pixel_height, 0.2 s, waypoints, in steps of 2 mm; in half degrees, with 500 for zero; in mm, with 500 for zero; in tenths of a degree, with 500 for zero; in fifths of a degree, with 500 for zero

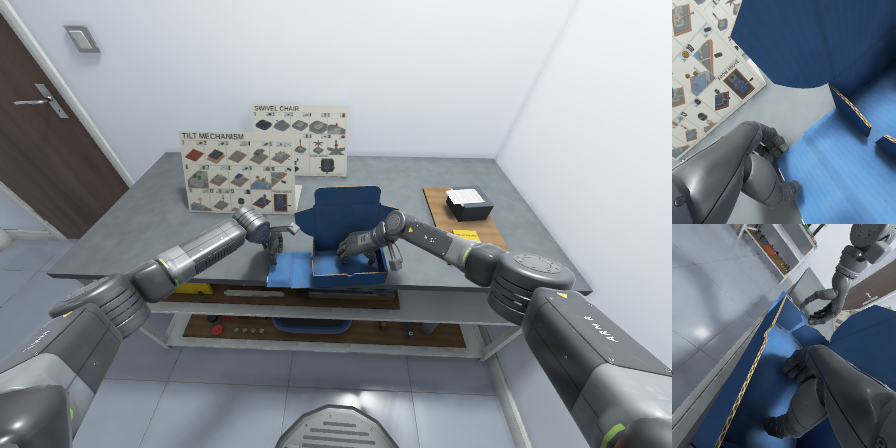R 66 663 479, -1 98 17, -100 -2 6, 67, tips 15 2 124, 21 85 125, 4 85 125, -13 86 122, -27 88 109. L -193 654 495, 0 98 -20, -2 -20 -98, 45, tips 15 -18 124, 21 -77 125, 4 -78 126, -12 -76 122, -27 -78 109. Base. Head 4 45. Camera 1441, 0 72 70, 100 0 0

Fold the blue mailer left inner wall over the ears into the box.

R356263383500500500496t502505500i500500500m500500500r500500500l499500500 L274252401499500500498t500500500i500501500m500502499r500500500l500500500 B500500500
